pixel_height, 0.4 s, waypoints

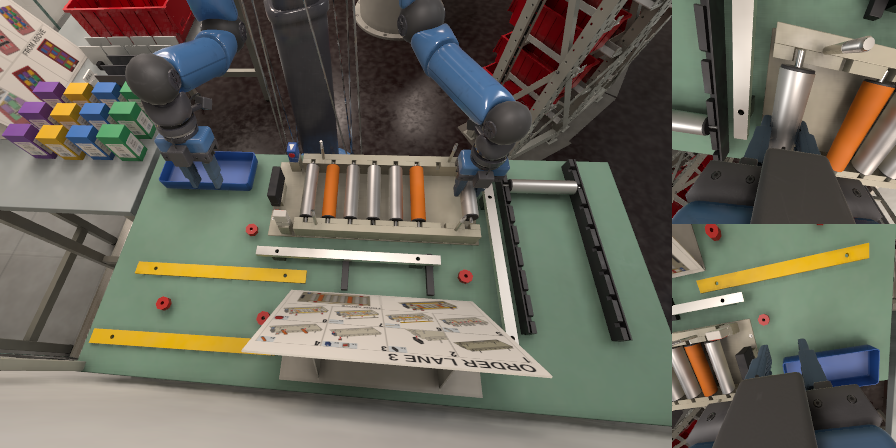R -317 544 378, -1 98 -20, -100 0 7, 40. L 280 659 402, 0 100 0, -100 0 8, 35. Base. Camera 730, -6 90 43, 100 6 0

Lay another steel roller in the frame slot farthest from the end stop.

R206179186 L464191061500500500490 B500500500
